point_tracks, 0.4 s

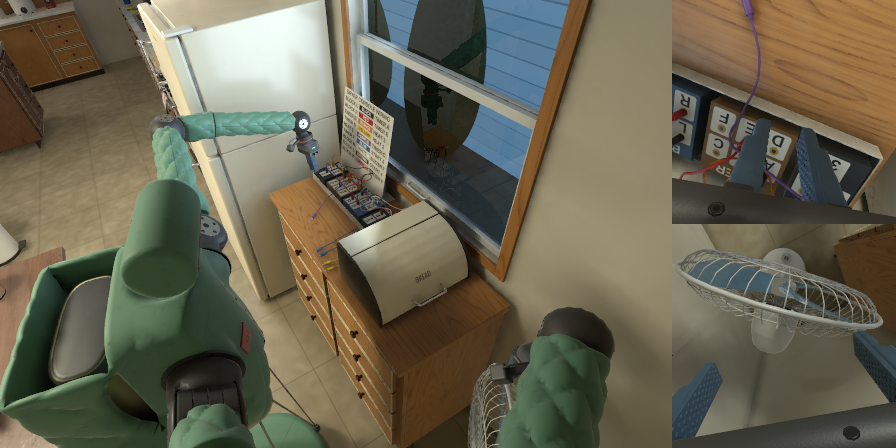R 337 307 674, 9 73 68, -29 -63 72, 110. L -95 -241 1716, 24 81 53, -53 -35 78, 24. Base. Camera 1142, -9 -73 -68
0: (554.5, 370.9, 0.592)
1: (561.1, 444.3, 0.628)
2: (510.9, 370.0, 0.721)
10: (305.0, 141.2, 1.653)
11: (310.5, 165.7, 1.733)
12: (315.4, 168.1, 1.699)
base: (0.000, 0.000, 0.000)

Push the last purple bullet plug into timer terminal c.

0: (554.2, 371.1, 0.592)
1: (560.9, 444.5, 0.627)
2: (510.7, 370.2, 0.720)
10: (310.9, 149.6, 1.646)
11: (309.8, 176.5, 1.710)
12: (316.5, 178.5, 1.679)
